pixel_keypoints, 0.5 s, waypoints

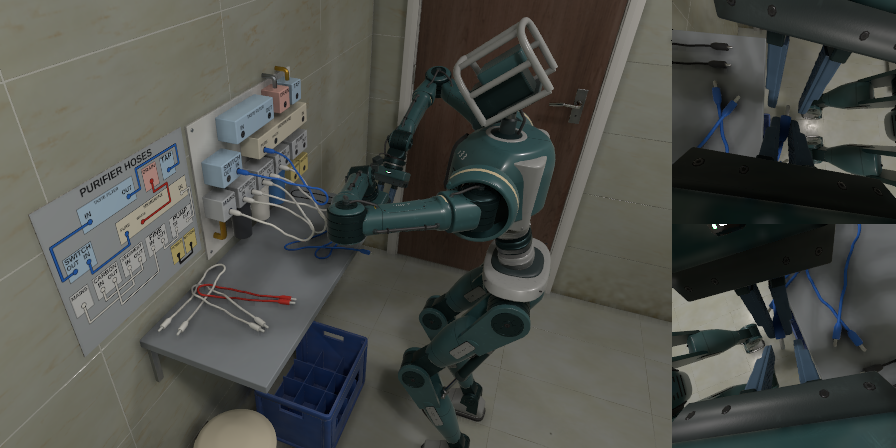R 144 -57 1570, -26 95 16, -84 -31 45, 28. L 125 -32 1548, 27 46 84, 84 32 -44, 13. Base. Camera 1763, 1 -83 -56

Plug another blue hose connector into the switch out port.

R561387507555446516544437520 L531453500542485502536482498 B500500500
